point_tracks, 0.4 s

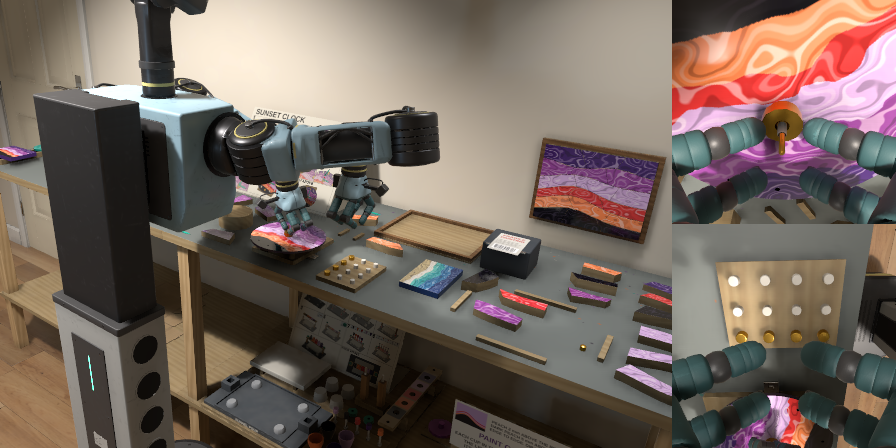R 36 8 1372, -4 92 38, -57 29 -77, 19, tips 19 -18 110, 19 17 109, -19 17 109, -19 -17 109. L -109 24 1538, 11 89 45, -48 -35 81, 20, tips 19 18 109, 19 -18 109, -19 -18 109, -19 18 109. Base. Camera 649, 4 -93 -38
0: (352.6, 178.6, 1.327)
1: (354.4, 224.2, 1.387)
2: (345.5, 228.9, 1.358)
3: (0.019, -0.018, 0.110)
4: (0.019, 0.017, 0.109)
5: (-0.019, 0.017, 0.109)
6: (-0.019, -0.017, 0.109)
10: (287.5, 191.2, 1.484)
11: (291.2, 229.4, 1.554)
12: (297.5, 234.8, 1.522)
13: (0.019, 0.018, 0.109)
14: (0.019, -0.018, 0.109)
15: (-0.019, -0.018, 0.109)
16: (-0.019, 0.018, 0.109)
base: (0.000, 0.000, 0.000)

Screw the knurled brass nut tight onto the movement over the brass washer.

0: (352.5, 178.7, 1.327)
1: (354.4, 224.3, 1.387)
2: (345.5, 229.0, 1.358)
4: (0.019, 0.018, 0.109)
10: (287.7, 191.1, 1.484)
11: (288.7, 229.1, 1.555)
12: (298.1, 233.7, 1.528)
